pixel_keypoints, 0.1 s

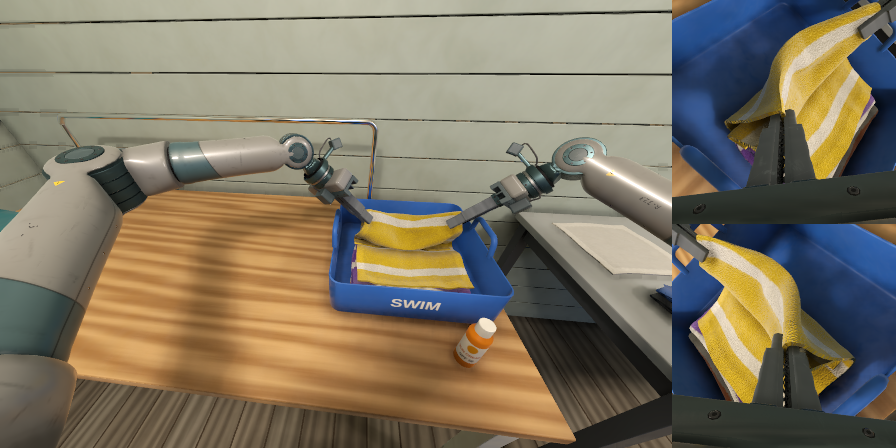R 314 -2 600, -64 48 60, 71 5 71, 3. L 83 -16 617, 67 56 49, 58 2 -81, 3. Base. Head 6 36. Camera 506, 0 -81 -59

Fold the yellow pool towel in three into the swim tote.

R666469478617507485618506477 L500458479531500486527499477 B500500500 E499501
